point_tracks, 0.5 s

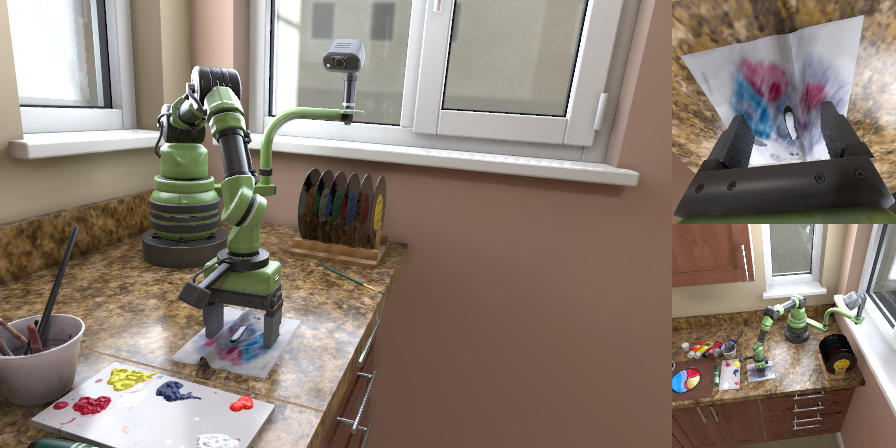R -134 153 622, -6 96 26, -97 -12 19, 76. Camera 332, 6 -96 -26
0: (242.4, 250.1, 0.591)
1: (273.4, 334.8, 0.613)
2: (211.0, 323.8, 0.632)

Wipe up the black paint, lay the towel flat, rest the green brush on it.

0: (259.0, 254.7, 0.584)
1: (295.9, 339.1, 0.610)
2: (219.7, 330.1, 0.620)
